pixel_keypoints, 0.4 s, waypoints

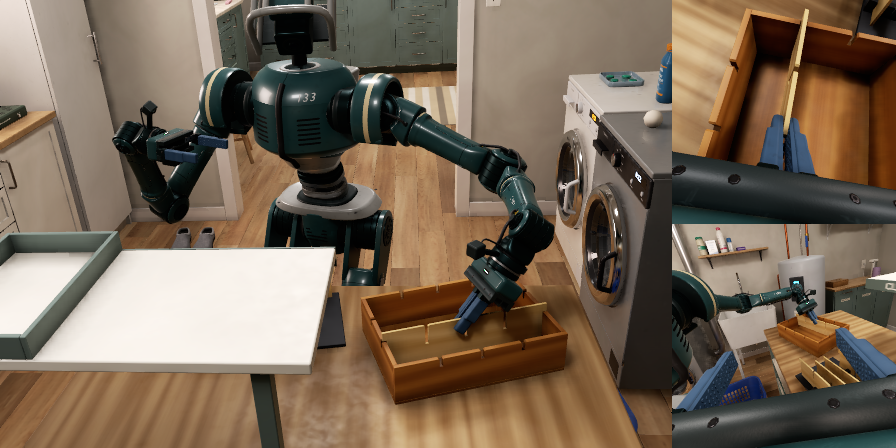R -278 -159 1392, 92 18 -34, -38 35 -85, 110. L 224 181 1154, -56 81 19, -21 -36 91, 4. Base. Camera 1632, -7 -89 -44

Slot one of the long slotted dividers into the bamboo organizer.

L662582507620656505624664509 B500500500
